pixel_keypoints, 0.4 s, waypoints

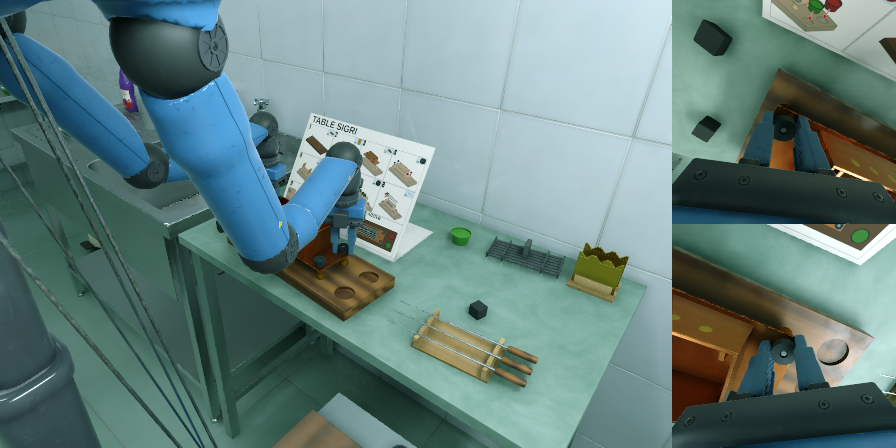R 18 54 1128, 1 86 51, 98 10 -17, 27. L -183 -51 1303, -1 86 51, 87 26 -42, 26. Base. Camera 704, 0 -86 -51

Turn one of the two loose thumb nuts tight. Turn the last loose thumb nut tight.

R507466500495530501518534498 L430410500441475498425467502 B500500500
